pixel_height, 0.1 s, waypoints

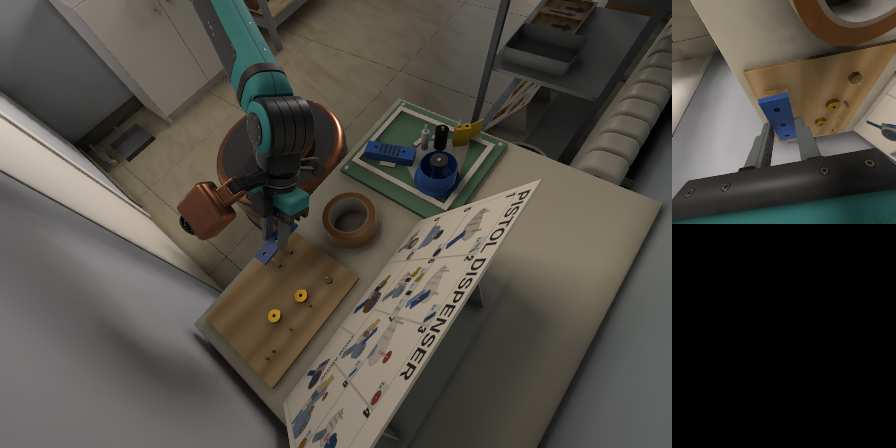R -221 530 265, -32 85 -42, 80 1 -60, 29. Camera 605, -17 87 47, 98 19 0

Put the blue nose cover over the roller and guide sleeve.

R294219094500469499471
